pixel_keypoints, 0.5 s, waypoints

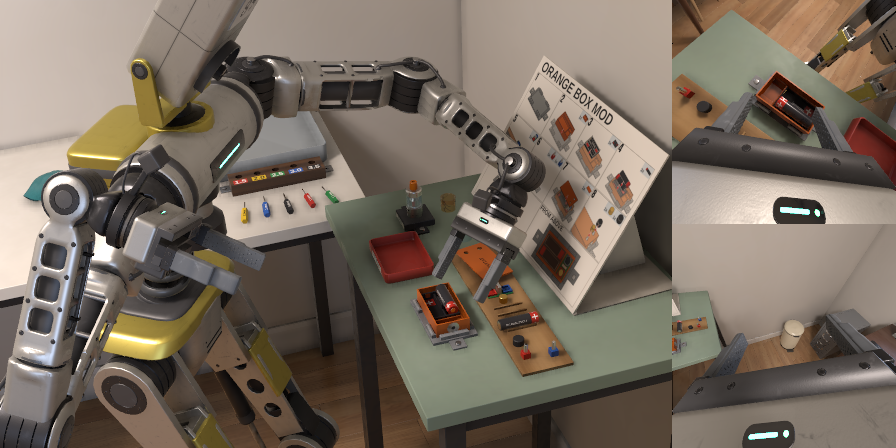R -106 51 1163, 91 40 -7, -15 17 -97, 110. L 202 95 1686, -47 88 5, -63 -37 68, 84. Base. Camera 1910, -9 -84 -54

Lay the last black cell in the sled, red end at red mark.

R310503500 L653484498616591476680598502 B500500500
